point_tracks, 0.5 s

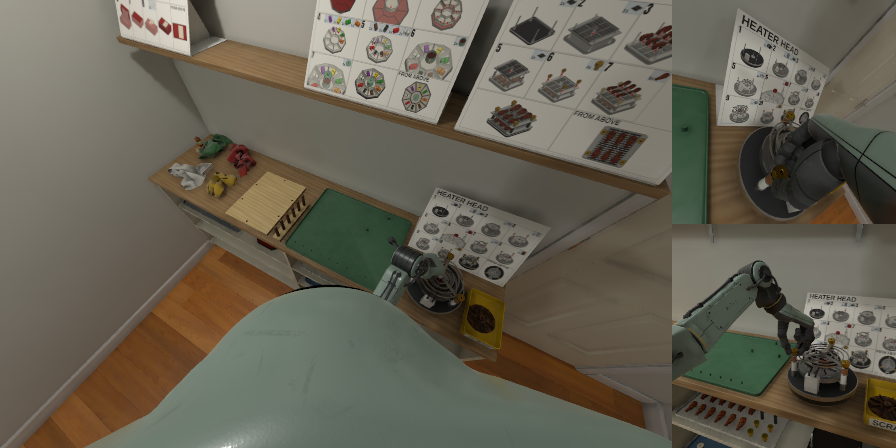R 308 182 838, 0 55 83, 96 -25 16, 17, tips 18 37 148, 31 73 150, 7 73 149, -14 52 67. Base. Camera 1807, 0 -56 -83
0: (428.6, 258.2, 0.737)
1: (412.9, 273.1, 0.835)
2: (421.8, 270.3, 0.841)
3: (0.018, 0.037, 0.148)
4: (0.031, 0.073, 0.150)
5: (0.007, 0.073, 0.149)
6: (-0.014, 0.052, 0.067)
base: (0.000, 0.000, 0.000)

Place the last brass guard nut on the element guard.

0: (428.5, 257.8, 0.740)
1: (414.5, 270.4, 0.841)
2: (420.4, 272.6, 0.837)
3: (0.020, 0.050, 0.145)
4: (0.030, 0.068, 0.148)
5: (0.007, 0.069, 0.148)
